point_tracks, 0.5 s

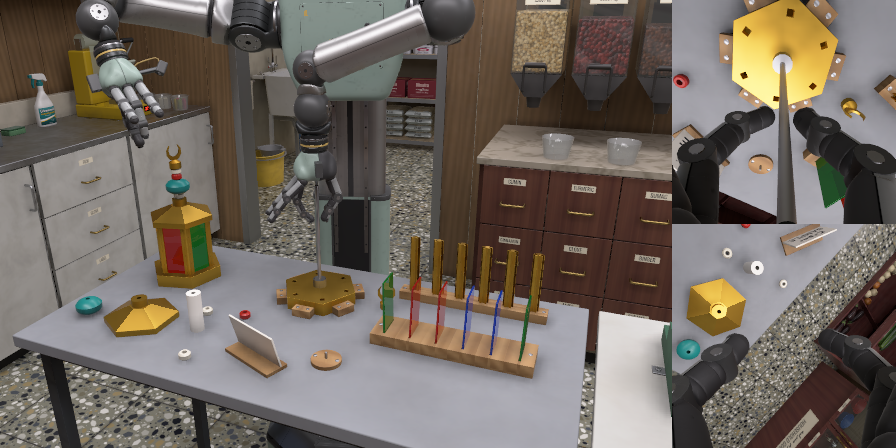R -378 -173 1152, 34 94 4, 43 -11 -90, 51, tips 0 -36 145, 23 101 131, 0 33 146, -23 101 131. L -41 -20 1301, 3 93 37, 98 -10 17, 13, tips 0 16 145, 23 -102 130, 0 -14 146, -23 -102 129. Base. Camera 1489, -2 -93 -36
0: (117.7, 74.9, 1.147)
1: (137.4, 138.2, 1.184)
2: (142.4, 129.0, 1.120)
3: (0.000, -0.036, 0.145)
4: (0.023, 0.101, 0.131)
5: (0.000, 0.033, 0.146)
6: (-0.023, 0.101, 0.131)
10: (314.0, 161.0, 1.256)
11: (323.8, 213.3, 1.304)
12: (308.9, 214.8, 1.298)
13: (0.000, 0.016, 0.145)
14: (0.023, -0.102, 0.130)
15: (0.000, -0.014, 0.146)
16: (-0.023, -0.102, 0.129)
base: (0.000, 0.000, 0.000)

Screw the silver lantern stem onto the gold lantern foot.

0: (117.8, 75.1, 1.147)
1: (137.5, 138.4, 1.185)
2: (142.6, 129.1, 1.120)
4: (0.023, 0.103, 0.129)
5: (0.000, 0.034, 0.146)
6: (-0.023, 0.103, 0.129)
10: (314.5, 161.7, 1.257)
11: (322.4, 212.8, 1.311)
12: (310.6, 216.5, 1.292)
15: (0.000, -0.015, 0.146)
